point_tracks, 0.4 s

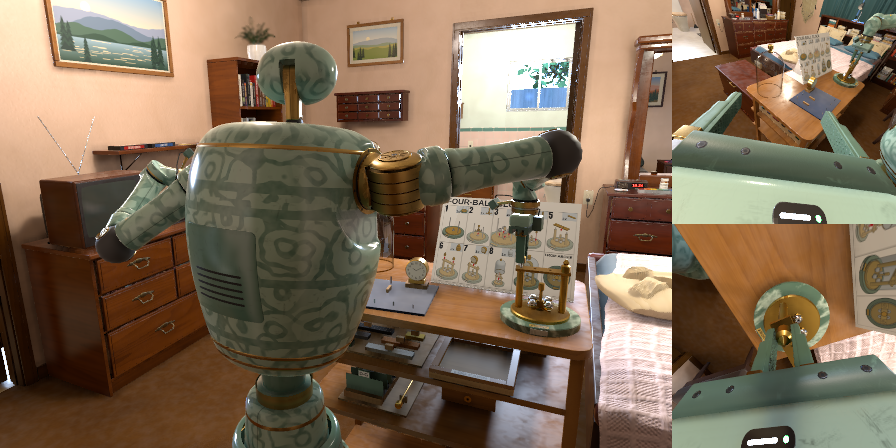R 487 87 1188, 3 97 23, 57 -20 80, 20. L -333 -107 1397, 93 16 33, 27 32 -91, 110. Base. Camera 537, -2 -97 -23
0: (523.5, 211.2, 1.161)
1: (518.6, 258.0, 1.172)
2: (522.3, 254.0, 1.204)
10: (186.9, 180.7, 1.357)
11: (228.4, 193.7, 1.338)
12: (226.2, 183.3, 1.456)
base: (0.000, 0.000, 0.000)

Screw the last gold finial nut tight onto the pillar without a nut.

0: (523.3, 214.4, 1.162)
1: (519.3, 260.0, 1.181)
2: (521.2, 258.0, 1.197)
10: (186.8, 180.7, 1.357)
11: (228.3, 193.7, 1.338)
12: (226.1, 183.3, 1.456)
